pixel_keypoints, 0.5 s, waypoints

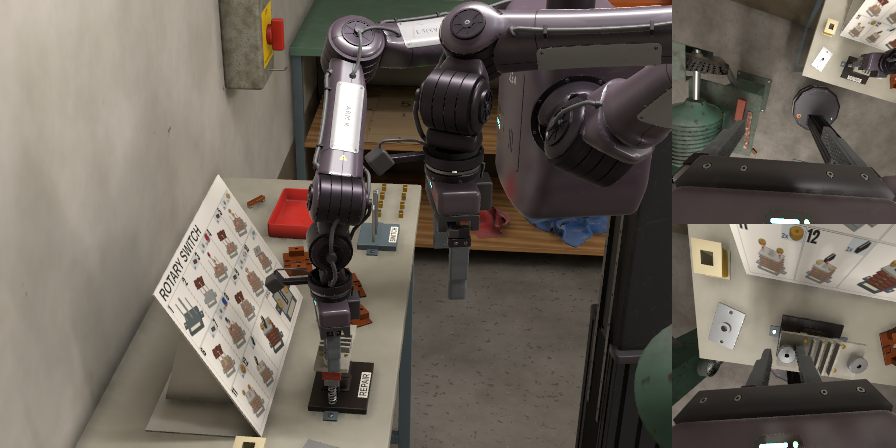R -6 214 1634, 2 88 47, -13 -47 88, 34. L 137 47 1223, 2 88 47, -6 -47 88, 110. Base. Camera 1068, -2 -88 -47

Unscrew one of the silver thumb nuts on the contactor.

R482610491486719491482690492 L613423501603517501619599501 B500500500
